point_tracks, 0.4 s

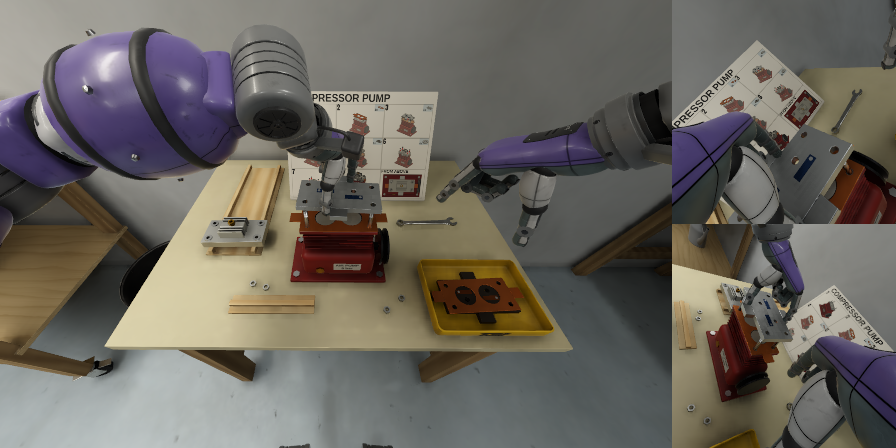R 204 -13 321, 0 67 74, -67 -55 50, 68, tips 15 -10 124, 15 104 124, 6 43 74, -10 41 66. L 5 -57 406, 0 66 75, -46 66 -59, 52, tips 15 -2 125, 15 -94 126, 6 -45 62, -10 -43 56. Base. Head 0 48. Camera 477, 0 -67 -74
0: (532.1, 132.4, 0.232)
1: (510.3, 231.3, 0.299)
2: (449.2, 198.5, 0.343)
3: (0.015, -0.010, 0.124)
4: (0.015, 0.104, 0.124)
5: (0.006, 0.043, 0.074)
6: (-0.010, 0.041, 0.066)
10: (338.6, 126.5, 0.316)
11: (328.4, 204.0, 0.385)
12: (346.6, 180.8, 0.427)
13: (0.015, -0.002, 0.125)
14: (0.015, -0.094, 0.126)
15: (0.006, -0.045, 0.062)
16: (-0.010, -0.043, 0.056)
base: (0.000, 0.000, 0.000)
head: (-0.001, 0.837)

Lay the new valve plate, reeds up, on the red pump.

0: (532.2, 132.4, 0.232)
1: (510.3, 231.3, 0.298)
2: (449.3, 198.6, 0.343)
4: (0.015, 0.103, 0.124)
5: (0.006, 0.044, 0.073)
10: (336.2, 128.5, 0.313)
11: (330.1, 203.8, 0.386)
12: (344.1, 184.7, 0.420)
13: (0.016, -0.034, 0.123)
14: (0.016, -0.064, 0.125)
